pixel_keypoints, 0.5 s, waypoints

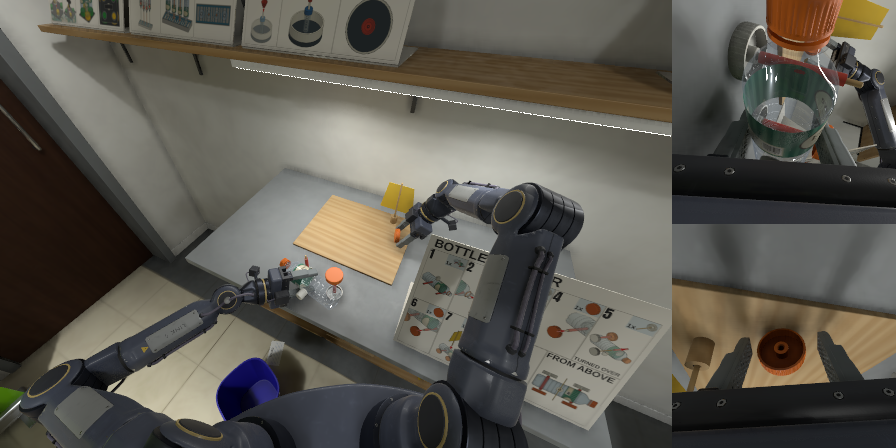R 220 42 854, -48 56 68, -15 71 -69, 66. L -70 164 713, 89 -9 44, 17 -83 -53, 57. Base. Camera 679, 0 -70 -72

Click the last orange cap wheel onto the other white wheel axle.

R565476495560502500561530499 L433597500476571503473595496 B500500500
